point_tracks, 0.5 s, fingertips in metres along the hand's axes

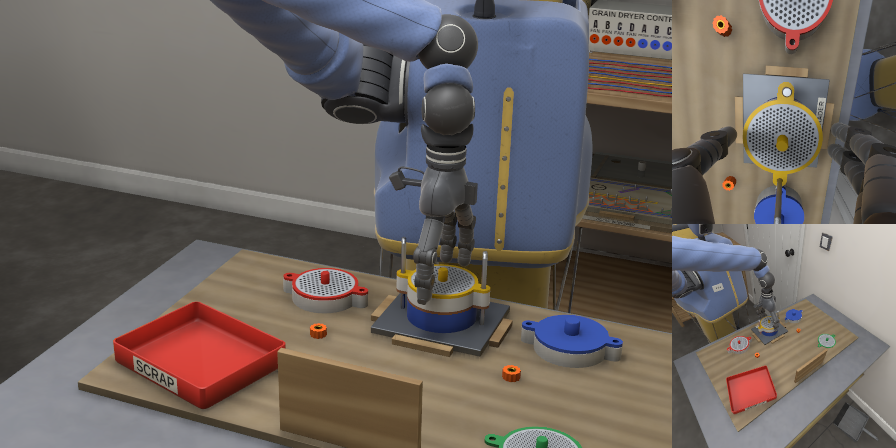R 163 73 1713, 0 91 41, 41 -37 83, 122, tips 0 -74 176, 15 71 178, -15 71 178. Base. Camera 874, -1 -91 -41
0: (443.1, 198.5, 1.664)
1: (424.0, 288.8, 1.654)
2: (454.5, 251.7, 1.772)
3 thumb: (0.000, -0.074, 0.176)
4 index: (0.015, 0.071, 0.178)
5 middle: (-0.015, 0.071, 0.178)
base: (0.000, 0.000, 0.000)

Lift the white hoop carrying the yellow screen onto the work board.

0: (445.0, 207.2, 1.668)
1: (426.7, 297.5, 1.657)
2: (456.8, 260.0, 1.776)
3 thumb: (0.000, -0.072, 0.176)
4 index: (0.015, 0.072, 0.178)
